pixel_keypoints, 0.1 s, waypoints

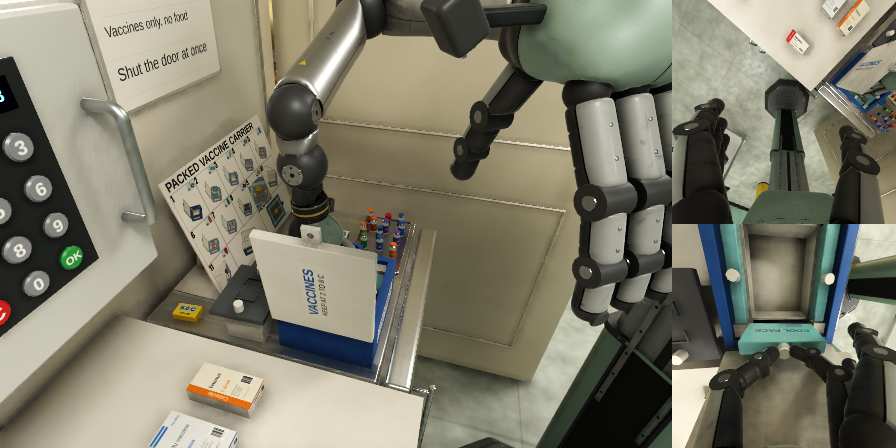R -21 107 717, 13 84 53, 97 0 -23, 10, tips 0 -14 144, 23 78 145, 0 13 146, -23 78 145. L 127 -9 260, 0 82 57, -31 -54 78, 126, tips 0 76 145, 23 -74 147, 0 -74 147, -23 -74 147. Base. Camera 665, 1 -82 -57

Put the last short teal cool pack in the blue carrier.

R480530524485608521496609524t500511496i500501500m500480491r500500500 L761165495629408497791589496 B500500500
